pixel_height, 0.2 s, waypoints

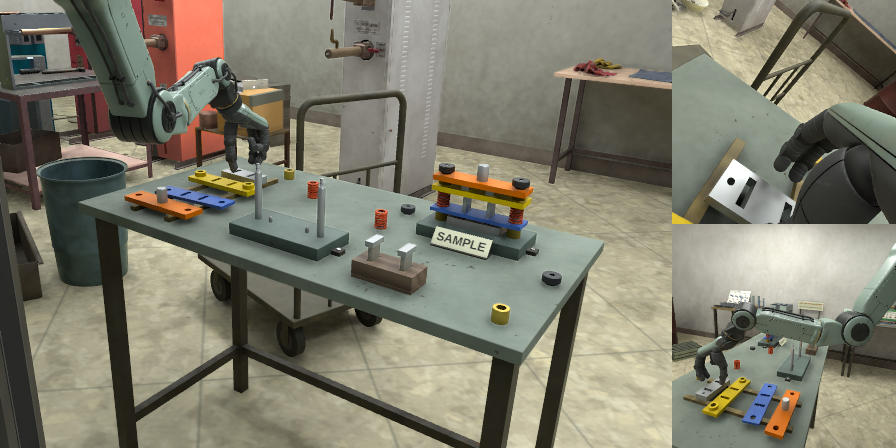R -218 444 1577, 0 100 -1, 59 1 80, 56, tips 20 19 149, 31 93 150, 8 94 150, -13 48 80. Base. Camera 507, 1 36 93, 100 -4 0

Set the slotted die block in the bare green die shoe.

R244172030501501499499i500500500m500499500r499499500 B500500500
